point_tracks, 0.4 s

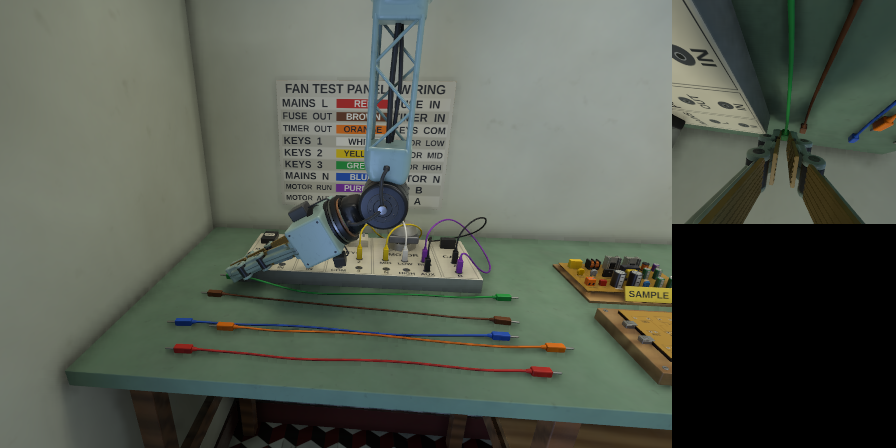R -199 94 758, -84 40 36, -20 38 -90, 11. Base. Camera 416, 1 -93 -36
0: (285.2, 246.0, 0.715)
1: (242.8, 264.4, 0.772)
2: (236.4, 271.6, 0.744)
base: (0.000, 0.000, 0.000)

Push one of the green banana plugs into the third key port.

0: (291.7, 211.2, 0.693)
1: (250.5, 243.3, 0.741)
2: (248.8, 249.0, 0.724)
